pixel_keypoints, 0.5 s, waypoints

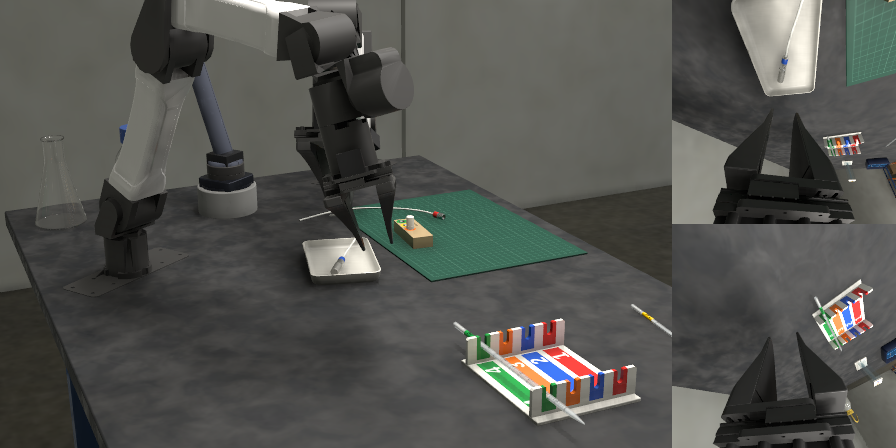R 48 17 1359, 26 96 8, 96 -25 -9, 32. L 5 -38 1584, -1 100 -5, 97 0 -24, 27. Camera 581, -2 -95 -32

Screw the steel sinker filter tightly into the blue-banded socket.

done
